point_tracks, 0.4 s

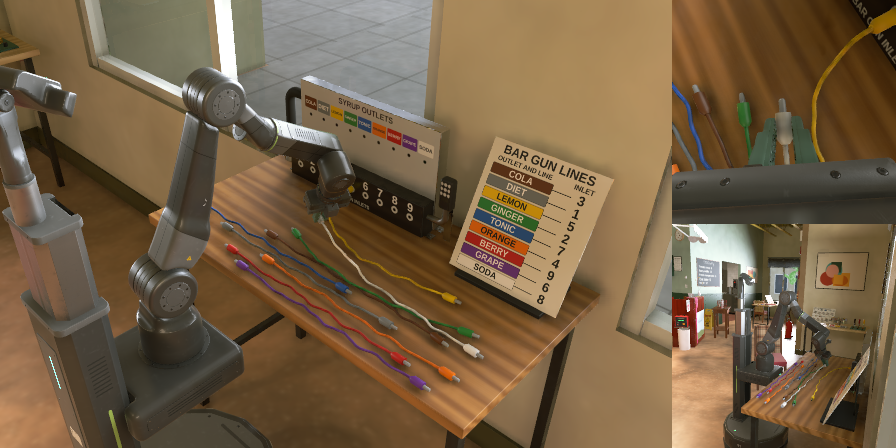R -41 -20 1812, -19 46 87, 93 -21 32, 16. Base. Camera 1061, 0 -83 -56
0: (327.8, 193.0, 1.708)
1: (313.2, 216.8, 1.806)
2: (325.8, 214.0, 1.818)
base: (0.000, 0.000, 0.000)

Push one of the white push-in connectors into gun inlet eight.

0: (333.8, 187.5, 1.697)
1: (328.3, 209.7, 1.804)
2: (335.8, 209.4, 1.805)
